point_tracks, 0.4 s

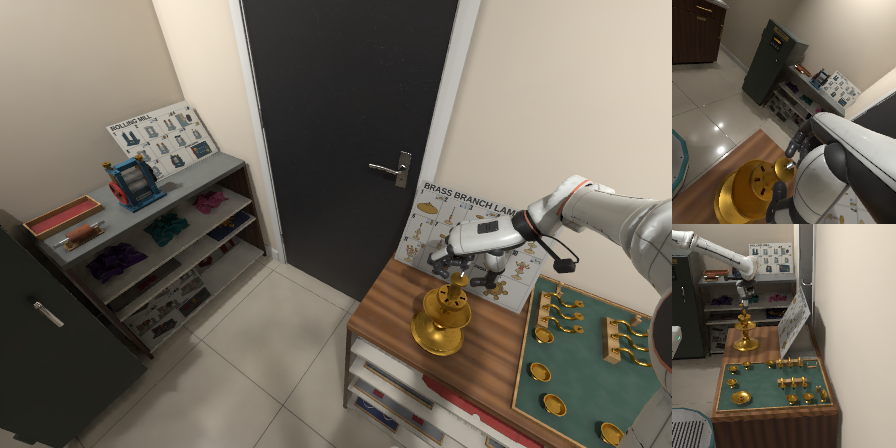R 296 139 708, -1 76 66, -93 -24 26, 28, tips 23 32 155, 23 99 157, 9 63 95, -15 60 82, -31 58 76. Base. Camera 1591, 0 -75 -67
0: (472.6, 245.2, 0.630)
1: (467.2, 282.9, 0.702)
2: (446.5, 277.1, 0.715)
3: (0.023, 0.032, 0.155)
4: (0.023, 0.099, 0.157)
5: (0.009, 0.063, 0.095)
6: (-0.015, 0.060, 0.082)
7: (-0.031, 0.058, 0.076)
base: (0.000, 0.000, 0.000)

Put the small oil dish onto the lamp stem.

0: (473.6, 242.5, 0.629)
1: (469.0, 280.8, 0.701)
2: (446.6, 274.5, 0.714)
3: (0.021, 0.029, 0.160)
4: (0.022, 0.104, 0.162)
5: (0.009, 0.062, 0.105)
6: (-0.013, 0.056, 0.091)
7: (-0.031, 0.057, 0.082)
